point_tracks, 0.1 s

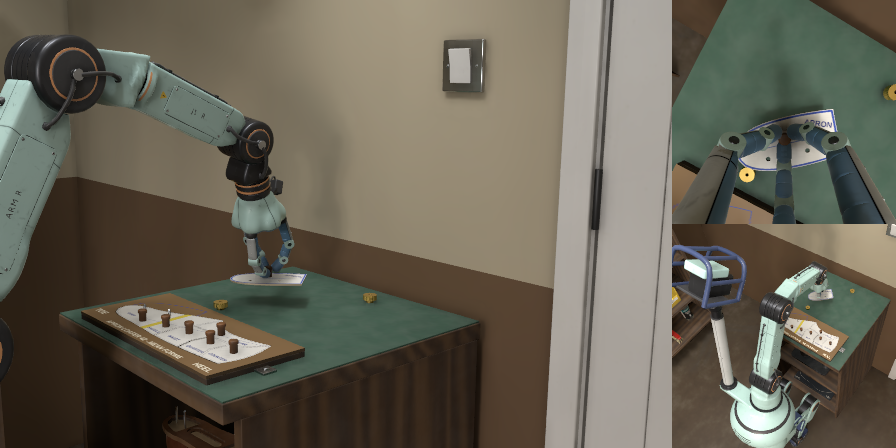R -123 76 1452, 11 86 49, 67 30 -68, 10, tips 0 -11 147, 11 6 146, -13 7 147. Base. Camera 414, 0 -98 -19
0: (256.3, 206.9, 1.393)
1: (262.1, 262.0, 1.462)
2: (272.1, 267.5, 1.442)
3: (0.000, -0.011, 0.147)
4: (0.011, 0.006, 0.146)
5: (-0.013, 0.007, 0.147)
base: (0.000, 0.000, 0.000)

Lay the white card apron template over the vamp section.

0: (231.9, 201.0, 1.370)
1: (242.9, 258.2, 1.435)
2: (248.6, 262.1, 1.420)
3: (0.000, -0.005, 0.144)
4: (0.004, 0.002, 0.143)
5: (-0.005, 0.003, 0.143)
